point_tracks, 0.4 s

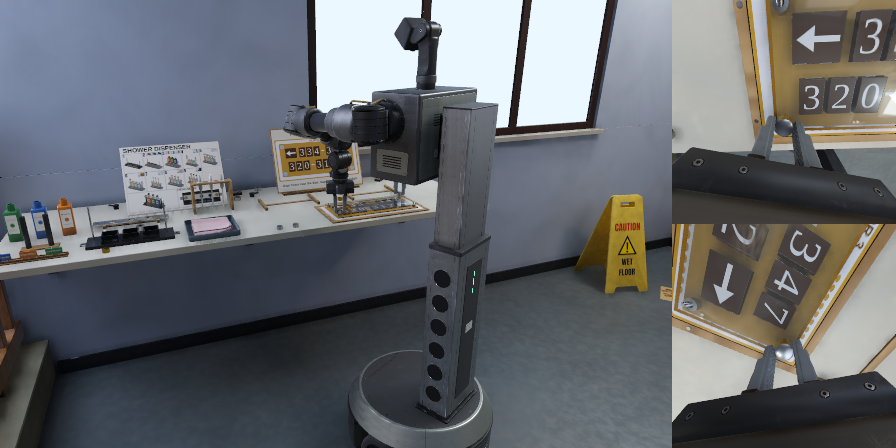R 293 -148 2185, 0 94 34, -88 -16 45, 25. L 16 -60 1951, 0 94 34, 99 -4 11, 24. Base. Camera 646, -1 -94 -34
0: (399.8, 165.3, 2.144)
1: (403.1, 191.5, 2.175)
2: (394.0, 190.2, 2.195)
10: (338.9, 180.2, 1.909)
11: (344.2, 208.3, 1.953)
12: (333.5, 208.7, 1.948)
base: (0.000, 0.000, 0.000)

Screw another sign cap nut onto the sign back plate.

0: (399.5, 166.0, 2.144)
1: (399.5, 192.6, 2.168)
2: (397.3, 190.5, 2.201)
10: (338.8, 180.5, 1.910)
11: (341.9, 209.7, 1.939)
12: (335.9, 207.8, 1.963)
